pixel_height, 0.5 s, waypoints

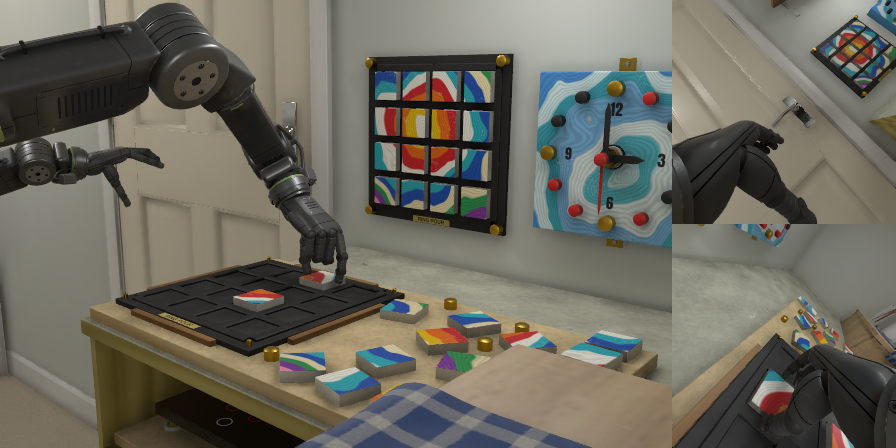R -23 296 1042, 0 100 0, 74 0 -68, 34, tips 13 8 105, 13 72 106, 5 37 53, -9 36 47, -18 35 43. L -385 214 1408, 59 71 38, -60 71 -38, 81, tips 13 10 103, 18 -89 104, 3 -90 105, -11 -90 102, -24 -88 86. Base. Camera 344, 0 21 98, 100 1 0

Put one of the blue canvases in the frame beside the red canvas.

R337252083510457517505t500496500i500502500m500499508r500497504l500498504 L142182130500500500500 B500500500
